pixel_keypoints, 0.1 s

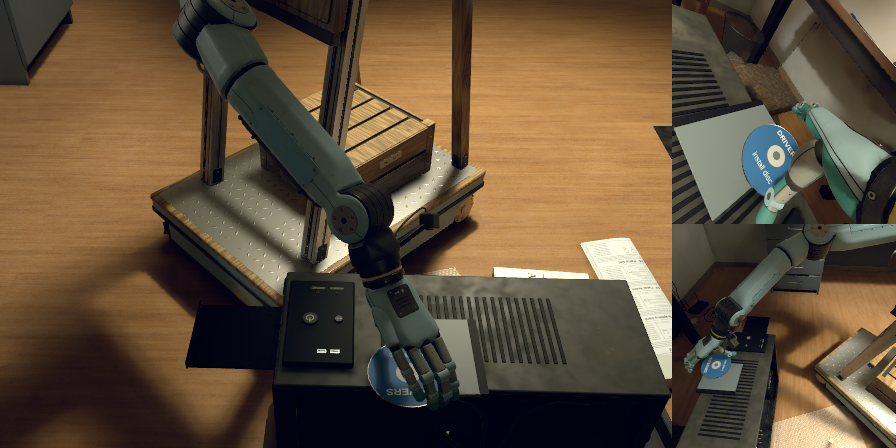R 111 202 1037, 2 80 60, 53 50 -69, 96, tips 15 -36 107, 21 130 108, 4 128 110, -13 127 107, -29 121 89. Camera 1367, 1 -76 -65

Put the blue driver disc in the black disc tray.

Rt497500499i500501499m500502498r500503498l499503495
